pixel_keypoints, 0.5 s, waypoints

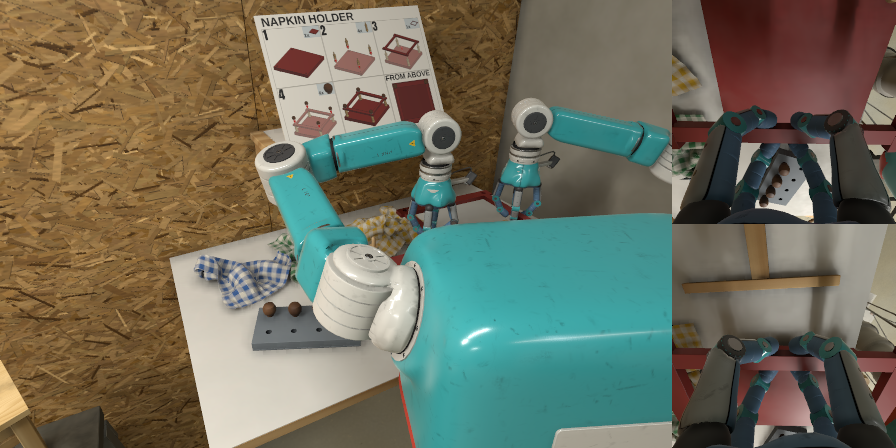R 398 -24 936, 4 88 48, -38 46 -81, 19, tips 0 -16 122, 15 0 122, 0 17 122, -16 0 122. L 196 19 869, 4 88 48, 93 15 -35, 18, tips 0 17 122, 18 0 122, 0 -14 122, -15 0 122. Base. Camera 603, -4 -87 -49

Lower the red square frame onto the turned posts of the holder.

R660422451652497447651504459t500520487i471500479m498468478r531500479 L563448453566532458554529453t500481489i470502480m502526482r528502482 B500500500
